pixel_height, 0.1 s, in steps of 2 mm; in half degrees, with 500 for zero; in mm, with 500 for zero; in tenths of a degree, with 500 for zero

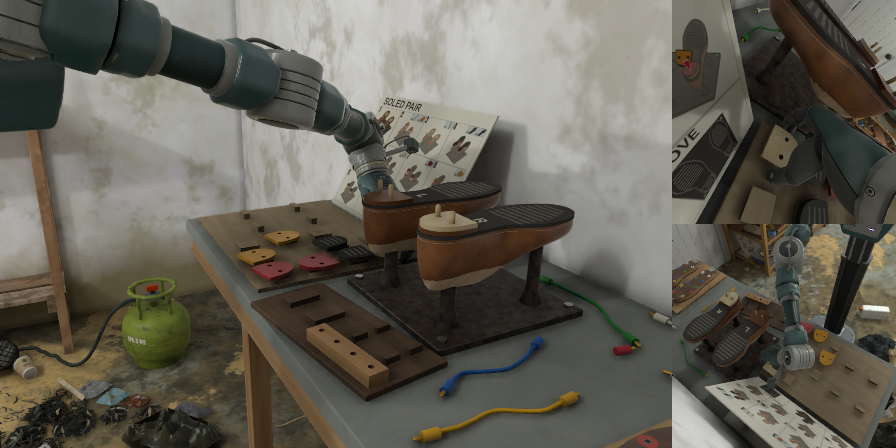R 103 382 1000, 0 100 0, 40 0 -92, 69, tips 15 5 125, 24 88 125, 6 89 125, -10 40 66, -22 39 60. Base. Camera 1226, 0 32 95, 100 0 0

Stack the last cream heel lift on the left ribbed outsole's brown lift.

R391246422500500500498t500502500i500498500m500498500r500500499l500500500 B500500500
